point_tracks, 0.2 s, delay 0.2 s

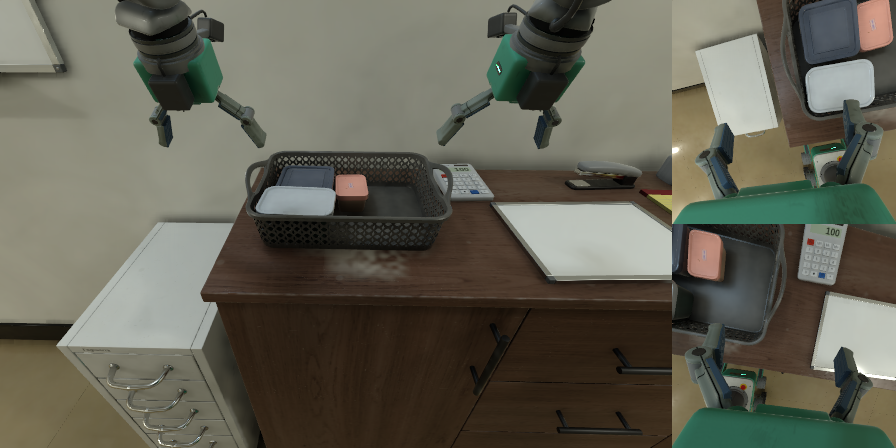R 217 -116 439, -1 52 85, 100 3 -1, 116. L -176 -118 451, 2 54 84, 100 2 -4, 116. Base. Head 0 36. Camera 1154, 0 -81 -59
0: (536.1, 58.3, 0.337)
1: (440.3, 139.7, 0.440)
2: (536.7, 142.6, 0.439)
10: (176.5, 60.8, 0.350)
11: (260.3, 142.0, 0.449)
12: (167.9, 141.3, 0.453)
base: (0.000, 0.000, 0.000)
head: (0.000, 0.630)

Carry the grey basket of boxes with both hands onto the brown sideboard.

0: (551.0, 55.8, 0.318)
1: (447.3, 142.0, 0.420)
2: (548.5, 145.1, 0.419)
10: (162.6, 58.2, 0.331)
11: (253.0, 144.1, 0.429)
12: (156.5, 143.3, 0.434)
